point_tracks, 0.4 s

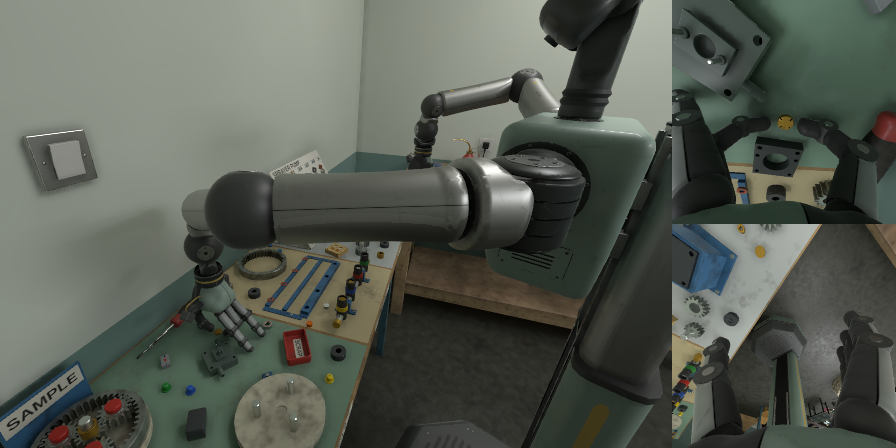R 298 -106 1158, -2 91 42, 92 -14 36, 126, tips 0 -75 145, 23 74 147, 0 74 147, -23 74 147. L -277 258 746, -2 91 41, -95 -15 28, 28, tips 0 24 129, 23 -99 132, 0 -22 131, -23 -102 129. Base. Camera 553, 3 -91 -42
0: (420.5, 161.8, 1.107)
1: (399.1, 196.3, 1.132)
2: (432.2, 191.9, 1.184)
3: (0.000, -0.075, 0.145)
4: (0.023, 0.074, 0.147)
5: (0.000, 0.074, 0.147)
6: (-0.023, 0.074, 0.147)
10: (210.9, 289.8, 0.697)
11: (209.5, 329.4, 0.752)
12: (226.5, 334.3, 0.739)
13: (0.000, 0.024, 0.129)
14: (0.023, -0.099, 0.132)
15: (0.000, -0.022, 0.131)
16: (-0.023, -0.102, 0.129)
base: (0.000, 0.000, 0.000)

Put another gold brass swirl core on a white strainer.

0: (420.4, 161.8, 1.108)
1: (399.1, 196.3, 1.132)
2: (432.1, 191.9, 1.184)
10: (210.9, 289.8, 0.697)
11: (211.2, 329.7, 0.751)
12: (224.8, 333.7, 0.740)
13: (0.000, 0.019, 0.129)
14: (0.023, -0.103, 0.129)
15: (0.000, -0.017, 0.131)
